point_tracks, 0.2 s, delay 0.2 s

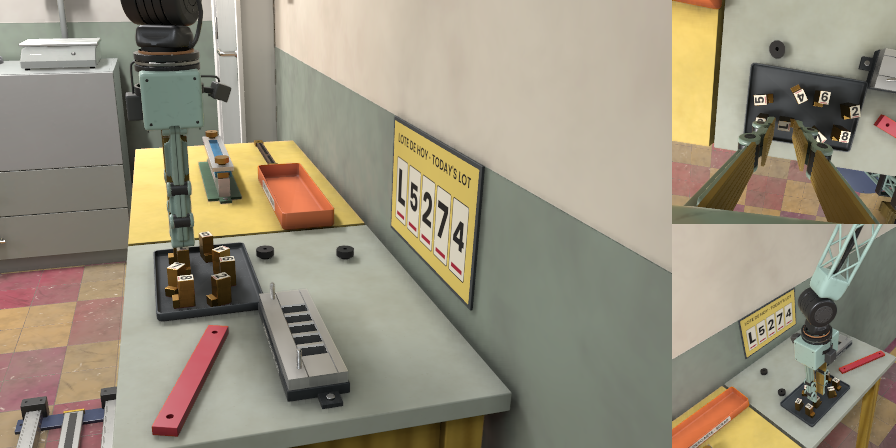R -237 4 1020, 0 94 35, 28 34 -90, 32. Camera 443, 0 -94 -35
0: (173.8, 149.2, 0.978)
1: (178.9, 219.8, 1.043)
2: (181.5, 231.4, 0.997)

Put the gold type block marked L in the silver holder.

0: (173.4, 151.4, 0.979)
1: (178.4, 221.8, 1.045)
2: (181.0, 233.5, 0.999)
